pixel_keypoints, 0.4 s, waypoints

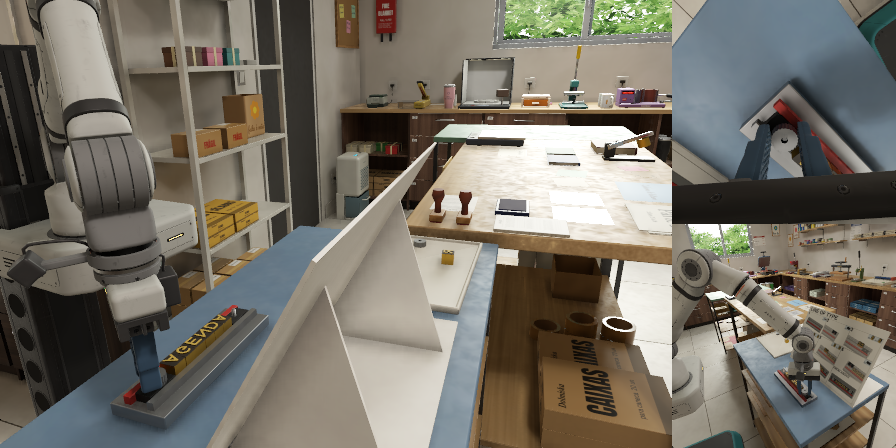R -210 164 531, 4 95 32, -51 -26 82, 25. Base. Camera 364, -3 -95 -31

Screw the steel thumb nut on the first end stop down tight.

R295572496330728509297710484 B500500500
